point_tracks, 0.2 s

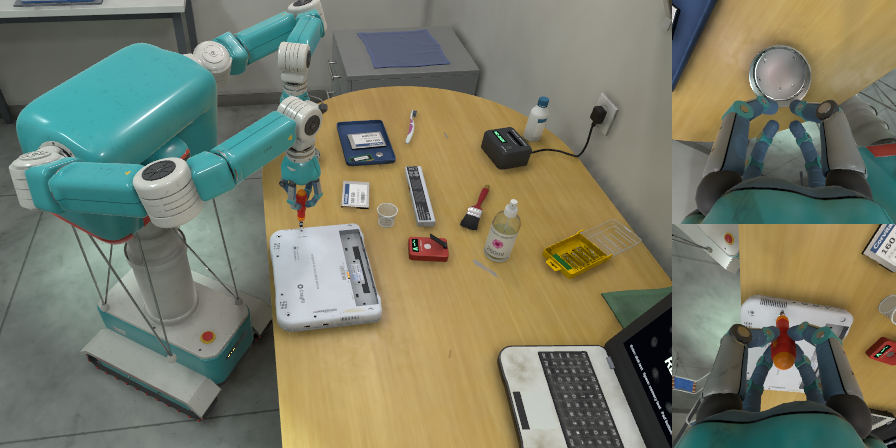R -76 -52 1198, -2 71 70, 90 33 -30, 17, tips 0 -15 121, 14 0 122, 0 15 122, -16 0 122. L -106 -245 1451, -3 72 70, 15 69 -71, 22, tips 0 18 123, 18 0 123, 0 -18 123, -18 0 123. Base. Camera 1674, 3 -72 -69
0: (299.3, 156.0, 1.114)
1: (293.5, 196.9, 1.204)
2: (308.0, 202.1, 1.192)
3: (0.000, -0.015, 0.121)
4: (0.014, 0.000, 0.122)
5: (0.000, 0.015, 0.122)
6: (-0.016, 0.000, 0.122)
10: (294.2, 91.2, 1.367)
11: (296.1, 135.5, 1.436)
12: (294.5, 126.6, 1.465)
13: (0.000, 0.018, 0.123)
14: (0.018, 0.000, 0.123)
15: (0.000, -0.018, 0.123)
16: (-0.018, 0.000, 0.123)
base: (0.000, 0.000, 0.000)

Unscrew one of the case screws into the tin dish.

0: (299.2, 157.2, 1.117)
1: (295.5, 200.7, 1.200)
2: (305.4, 200.4, 1.201)
3: (0.001, 0.014, 0.099)
4: (-0.025, 0.007, 0.087)
5: (0.002, -0.025, 0.086)
6: (0.024, 0.008, 0.085)
10: (294.2, 91.3, 1.367)
11: (296.1, 135.7, 1.436)
12: (294.5, 126.7, 1.465)
13: (0.000, 0.017, 0.124)
15: (0.000, -0.018, 0.124)
